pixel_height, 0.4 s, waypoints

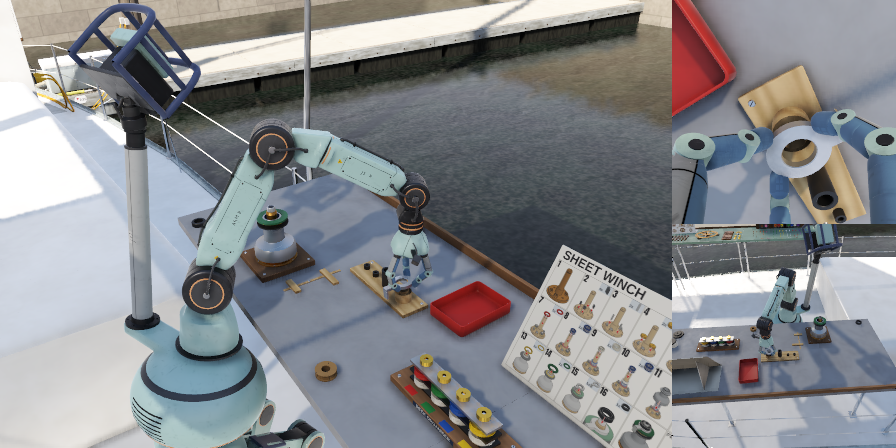R 139 872 1249, -4 100 -4, -89 -2 45, 44, tips 0 -18 143, 33 15 146, -33 14 146. Base. Camera 941, -2 49 87, 100 5 0

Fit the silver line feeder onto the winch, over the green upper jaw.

R408282067508500510485t500507497i466491486m534493486 B500500500
